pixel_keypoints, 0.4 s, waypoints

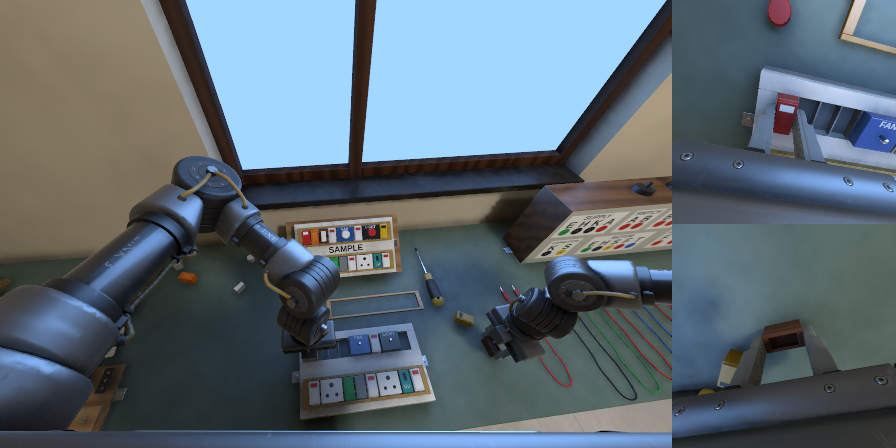R 406 311 632, 0 67 74, 19 73 -66, 44. L -58 307 600, 0 67 75, 99 -8 7, 22. Base. Head 0 48. Camera 706, 0 -67 -74

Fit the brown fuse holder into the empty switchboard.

R681653502649660498662695506 L471661499487683500464687498 B500500500 E500500
